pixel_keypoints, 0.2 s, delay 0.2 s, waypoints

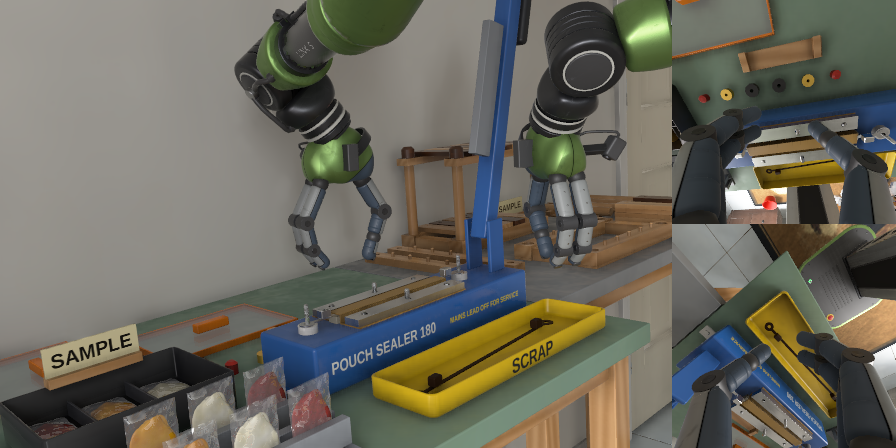R 259 30 823, 9 98 17, 20 15 -97, 28, tips 0 -23 145, 12 22 146, -12 22 146. L 9 34 862, 5 99 15, 90 -11 42, 51, tips 0 36 146, 12 -33 147, -12 -32 147. Base. Camera 292, -9 -98 -17

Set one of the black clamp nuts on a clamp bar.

R714386500706531503729544498t500500501i500500500m500500500 L494397514513536514483545505t500490499i500508500m500507500 B500500500
